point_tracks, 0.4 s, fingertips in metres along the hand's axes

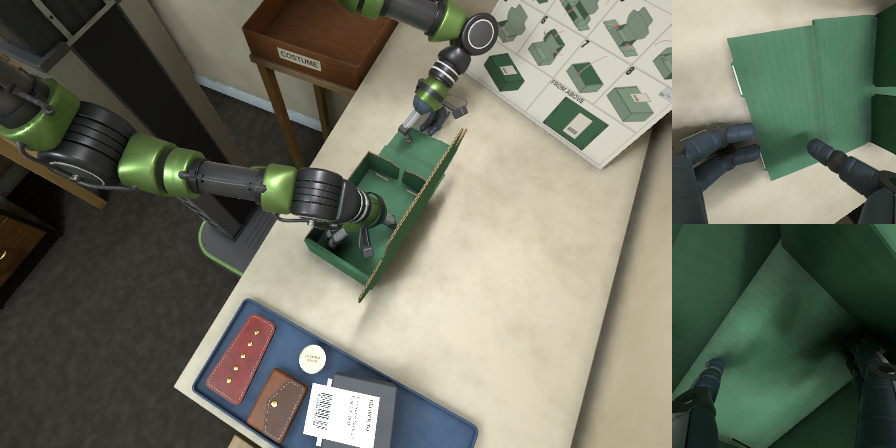R 60 25 729, 9 38 92, -98 22 0, 126, tips 0 -75 145, 12 76 146, -12 76 146. L 198 -210 816, -9 59 80, -77 47 -43, 47, tips 0 31 130, 12 -35 131, -12 -30 130. Base. Camera 706, -9 -37 -93
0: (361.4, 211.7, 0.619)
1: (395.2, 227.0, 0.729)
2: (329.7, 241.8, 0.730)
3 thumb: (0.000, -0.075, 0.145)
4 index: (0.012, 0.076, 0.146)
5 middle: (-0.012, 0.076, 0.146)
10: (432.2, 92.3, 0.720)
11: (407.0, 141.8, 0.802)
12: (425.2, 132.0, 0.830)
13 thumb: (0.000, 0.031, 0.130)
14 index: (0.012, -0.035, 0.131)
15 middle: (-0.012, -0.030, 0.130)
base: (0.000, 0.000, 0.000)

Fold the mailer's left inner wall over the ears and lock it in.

0: (359.0, 214.4, 0.631)
1: (391.9, 228.7, 0.740)
2: (330.4, 243.3, 0.742)
4 index: (0.012, 0.066, 0.149)
5 middle: (-0.012, 0.065, 0.150)
10: (419.0, 90.0, 0.729)
11: (408.8, 145.2, 0.795)
12: (424.2, 133.8, 0.825)
13 thumb: (0.000, 0.032, 0.130)
14 index: (0.012, -0.028, 0.131)
15 middle: (-0.012, -0.031, 0.131)
base: (0.000, 0.000, -0.001)
